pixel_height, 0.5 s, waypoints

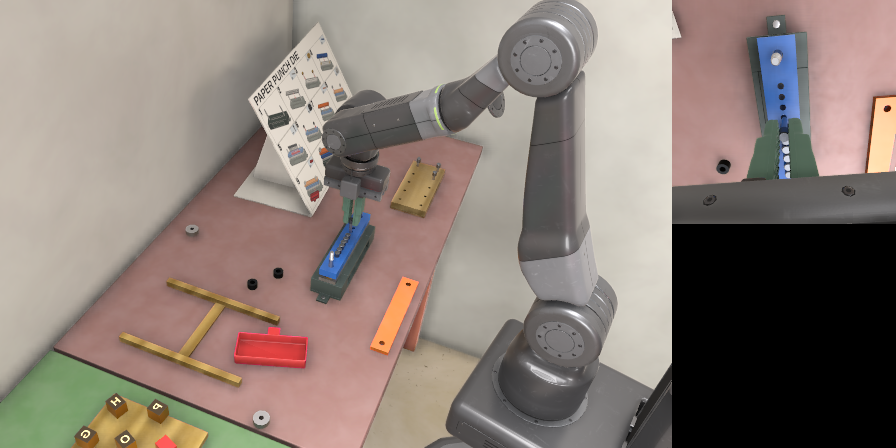R 88 801 963, 0 100 0, 93 0 -37, 8. Base. Camera 908, 5 65 76, 100 -7 0

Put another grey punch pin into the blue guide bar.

R350220098500500499492 B500500500
